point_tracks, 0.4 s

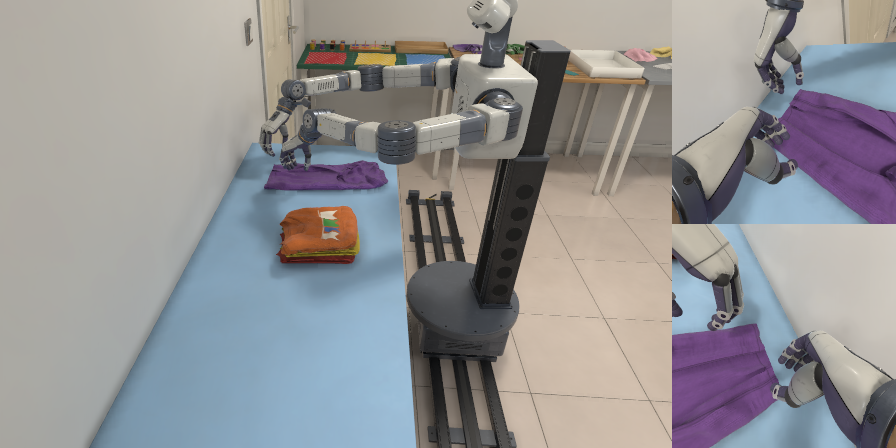R -209 -263 1735, 7 88 47, -78 34 -52, 33, tips 15 23 124, 21 71 125, 4 71 125, -12 71 121, -28 73 109. L -122 -197 1626, 6 78 62, 84 30 -46, 33, tips 15 -23 124, 21 -71 125, 4 -71 125, -13 -72 122, -27 -73 109. Base. Camera 816, 1 -84 -55
0: (272.3, 117.0, 1.678)
1: (282.9, 147.9, 1.749)
2: (270.6, 151.8, 1.721)
3: (0.015, 0.023, 0.124)
4: (0.021, 0.071, 0.125)
5: (0.004, 0.071, 0.125)
6: (-0.012, 0.071, 0.121)
7: (-0.028, 0.073, 0.109)
10: (294.7, 132.4, 1.551)
11: (305.2, 166.3, 1.614)
12: (292.5, 162.5, 1.638)
13: (0.015, -0.023, 0.124)
14: (0.021, -0.071, 0.125)
15: (0.004, -0.071, 0.125)
16: (-0.013, -0.072, 0.122)
17: (-0.027, -0.073, 0.109)
base: (0.000, 0.000, 0.000)

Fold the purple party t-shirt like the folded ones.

0: (269.4, 119.1, 1.692)
1: (281.1, 150.1, 1.756)
2: (267.6, 153.4, 1.736)
4: (0.021, 0.070, 0.125)
10: (275.3, 135.1, 1.557)
11: (287.7, 168.1, 1.621)
12: (274.8, 164.9, 1.644)
14: (0.021, -0.070, 0.125)
17: (-0.027, -0.074, 0.109)
